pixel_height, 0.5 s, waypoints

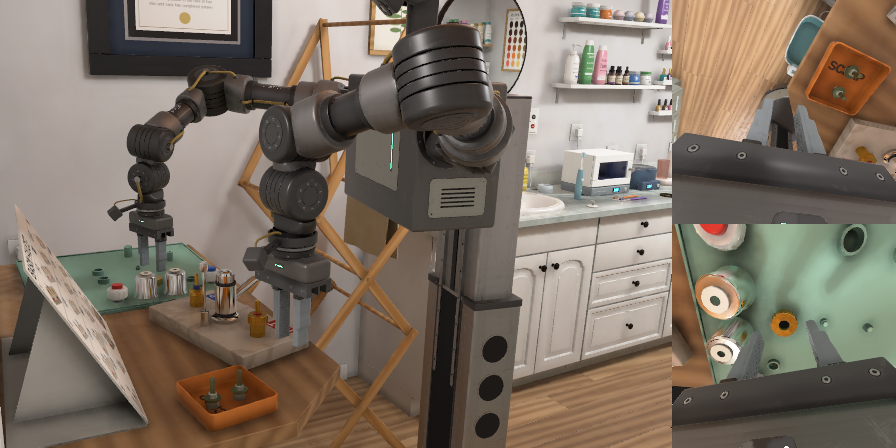R -417 489 1509, 1 100 0, -77 0 64, 54. L -52 389 897, 0 100 0, -71 0 71, 28. Base. Camera 550, 1 24 97, 100 -3 0

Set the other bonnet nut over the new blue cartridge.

R153277023499500501500 L290332161500500500501 B500500500
